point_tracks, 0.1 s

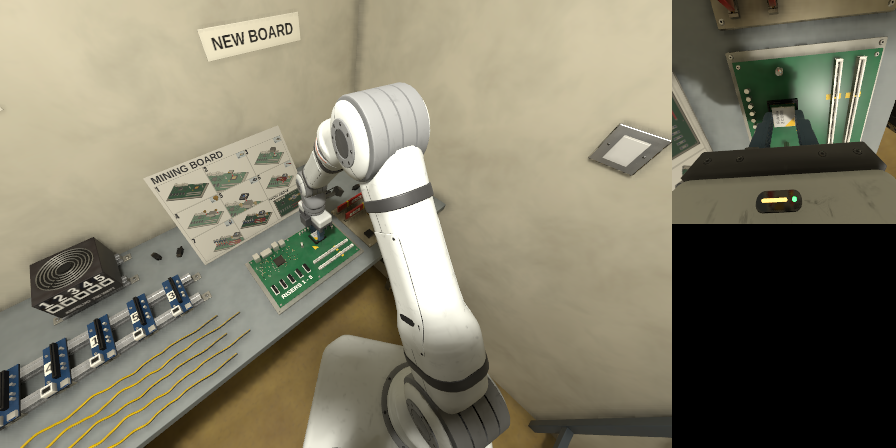R -64 30 827, 0 63 78, 64 60 -49, 31. Base. Head 11 51. Camera 694, 0 -63 -78
0: (313.5, 207.5, 0.734)
1: (311.4, 227.3, 0.839)
2: (320.6, 236.7, 0.814)
base: (0.000, 0.000, 0.000)
head: (0.199, 0.887)

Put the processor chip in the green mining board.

0: (313.5, 208.7, 0.739)
1: (311.8, 228.5, 0.843)
2: (320.3, 237.3, 0.820)
base: (0.000, 0.000, 0.001)
